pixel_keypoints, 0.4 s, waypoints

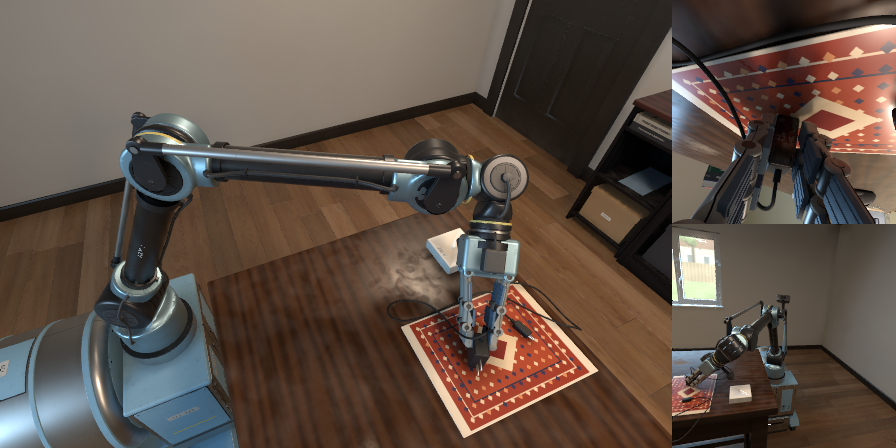R 235 179 592, -10 99 3, 98 10 -14, 23. Camera 599, -3 -69 -72

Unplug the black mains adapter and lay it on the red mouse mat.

R648551502623653504657661502
